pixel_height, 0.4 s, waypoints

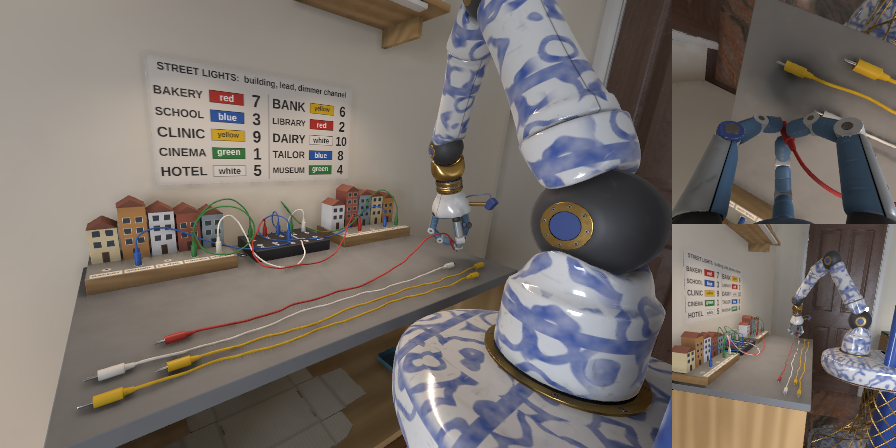R 315 235 755, 26 96 14, -86 29 -42, 8, tips 0 -11 142, 11 5 132, -12 5 132. Base. Camera 279, 1 25 97, 100 -4 0

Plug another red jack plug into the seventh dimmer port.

R411216114509529521492t500504498i484496489m515495489 B500500500
